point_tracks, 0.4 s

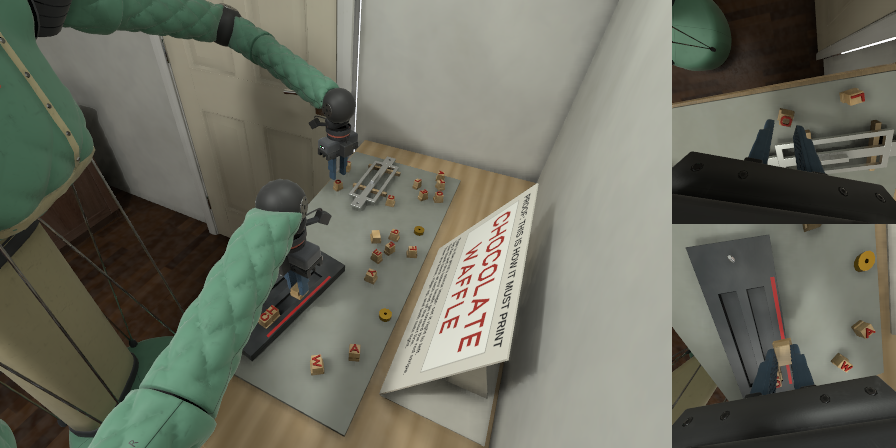R -78 127 774, 7 77 64, 82 32 -47, 19. L 5 -153 1113, -1 74 67, 77 -43 48, 28. Base. Camera 709, 1 -74 -67
0: (288.5, 241.7, 0.698)
1: (289.9, 280.9, 0.783)
2: (304.4, 288.3, 0.765)
10: (337.3, 135.2, 1.033)
11: (342.9, 168.7, 1.124)
12: (330.6, 174.5, 1.101)
base: (0.000, 0.000, 0.000)

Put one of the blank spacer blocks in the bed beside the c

0: (236.9, 247.4, 0.695)
1: (247.2, 288.2, 0.777)
2: (257.8, 294.7, 0.759)
10: (337.5, 135.3, 1.033)
11: (343.0, 168.8, 1.125)
12: (330.7, 174.6, 1.102)
